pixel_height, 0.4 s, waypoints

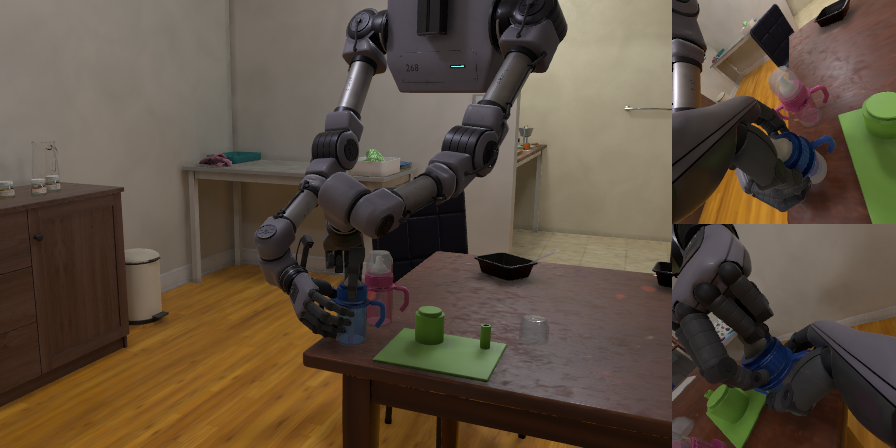R 29 413 1213, 91 34 -24, -26 0 -97, 53, tips 15 13 124, 24 80 125, 5 81 125, -14 80 122, -34 75 109. L 34 368 1214, 0 100 0, -4 0 -100, 52, tips 15 -11 125, 23 -78 125, 5 -78 126, -12 -42 57, -28 -39 52. Base. Camera 475, 0 19 98, 100 0 0

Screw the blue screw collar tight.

R349310063499500501485t502530493i500485498m500490498r499497500l500500500 L351288107500484500502t500501500i500499500m500499500r500501501l500500501 B500500500
